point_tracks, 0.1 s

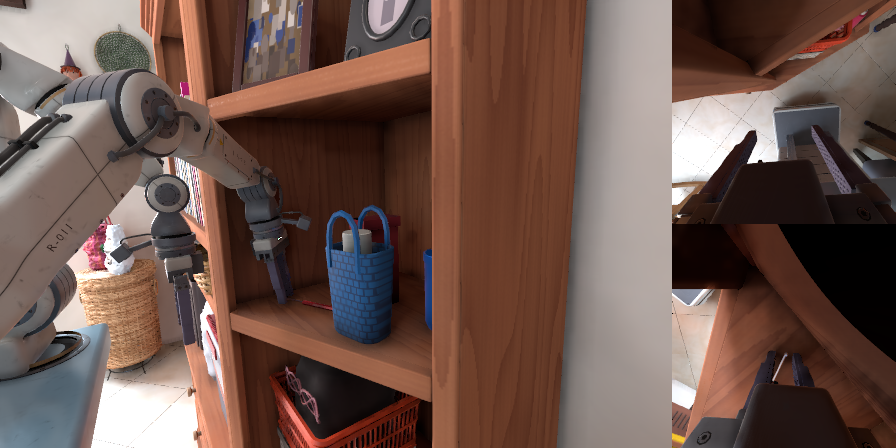R -110 153 705, 20 95 25, 26 -29 92, 24. L -275 188 593, 5 99 16, 51 11 -85, 80. Camera 272, -5 -99 -16
0: (270.8, 241.6, 0.675)
1: (280.2, 298.2, 0.685)
2: (288.2, 288.3, 0.725)
10: (176.6, 262.4, 0.574)
11: (188.4, 337.0, 0.551)
12: (182.0, 316.0, 0.636)

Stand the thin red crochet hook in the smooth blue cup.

0: (271.0, 243.6, 0.675)
1: (280.4, 300.1, 0.685)
2: (288.4, 290.1, 0.726)
10: (176.7, 262.4, 0.574)
11: (188.4, 337.0, 0.551)
12: (182.1, 316.0, 0.636)
